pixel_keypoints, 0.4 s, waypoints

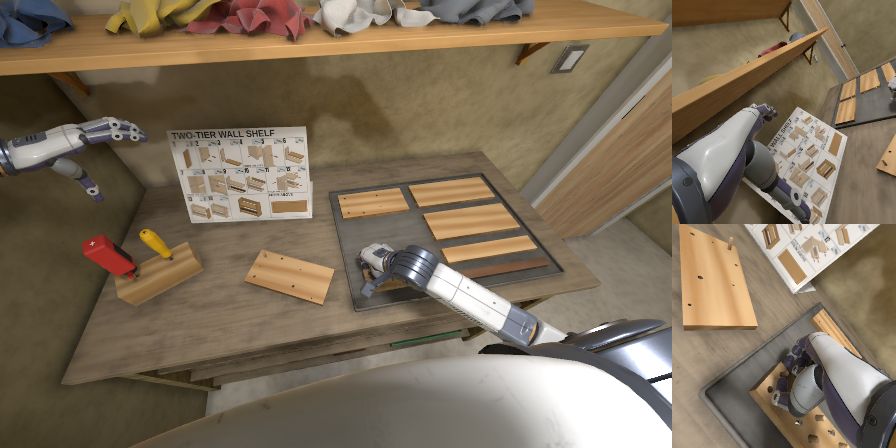R 95 141 687, 0 61 79, -50 -69 53, 9, tips 17 30 106, 18 64 108, 6 44 74, -10 40 66, -22 39 59. L -427 -111 487, 40 24 89, -63 78 7, 96, tips 15 31 112, 21 -124 112, 4 -124 113, -13 -125 109, -29 -121 88. Base. Head -14 52. Camera 663, 0 -61 -79

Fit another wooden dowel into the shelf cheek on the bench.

R537539500534576503530568496t500505500i500494500m500500500r500500500l500500499 L201368500t500500500m500499499l500500500 B500500500 E501500
